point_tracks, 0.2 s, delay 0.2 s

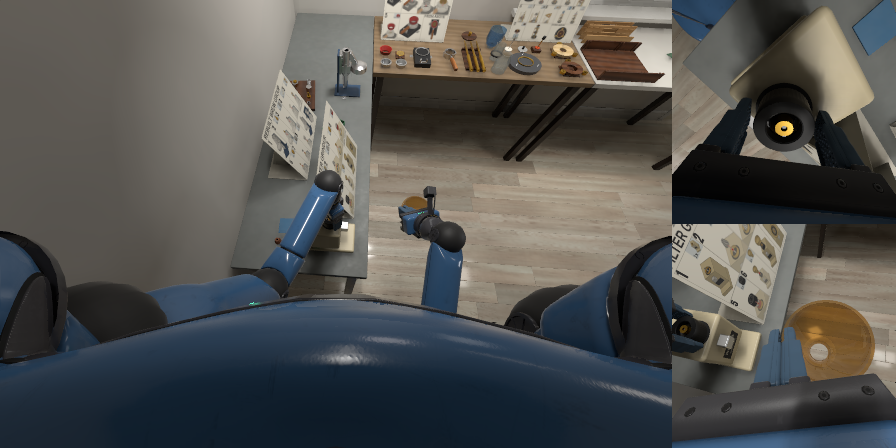R 212 -41 766, -19 -32 93, 97 -24 11, 4. L -21 -20 885, 0 42 91, -59 -73 34, 72. Base. Camera 988, 0 -42 -91
0: (422.7, 222.3, 0.655)
1: (399.2, 210.9, 0.765)
2: (406.3, 209.1, 0.768)
10: (328.5, 201.0, 0.776)
11: (321.9, 208.5, 0.900)
12: (336.8, 227.0, 0.869)
base: (0.000, 0.000, 0.000)

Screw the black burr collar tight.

0: (422.7, 222.3, 0.655)
1: (399.2, 210.9, 0.765)
2: (406.3, 209.2, 0.767)
10: (328.6, 200.8, 0.775)
11: (316.6, 216.8, 0.886)
12: (342.0, 218.2, 0.883)
